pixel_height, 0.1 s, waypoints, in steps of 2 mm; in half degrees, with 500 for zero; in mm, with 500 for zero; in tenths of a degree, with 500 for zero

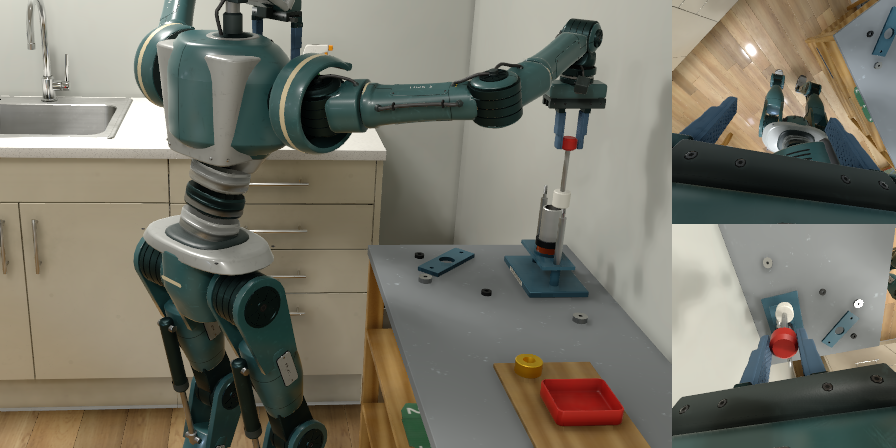R 478 464 1715, 1 100 0, -100 1 -9, 31. L -119 356 1991, 0 100 0, 72 0 -69, 110. Base. Camera 1626, 1 36 93, 100 -4 0

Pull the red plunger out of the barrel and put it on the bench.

R565189539500501501469 L275051635 B500500500
